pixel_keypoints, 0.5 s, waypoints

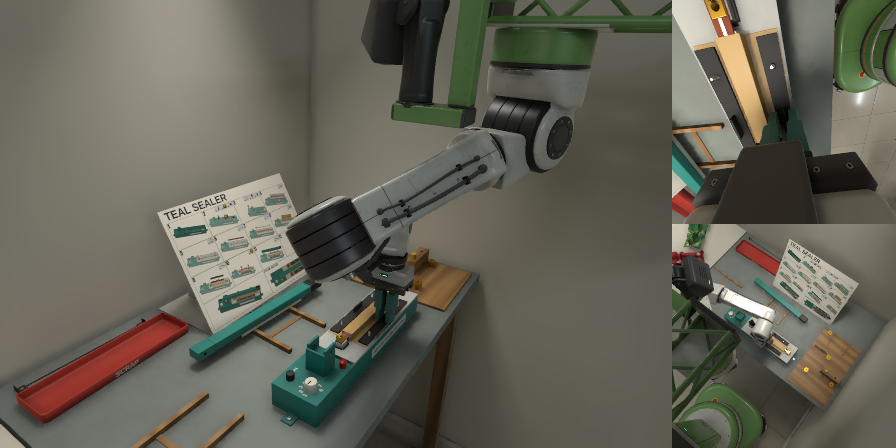R 108 198 970, -4 93 38, 84 23 -49, 14. Base. Camera 617, 3 -93 -37

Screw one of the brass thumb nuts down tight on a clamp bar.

R551540492540610493554618492 B500500500
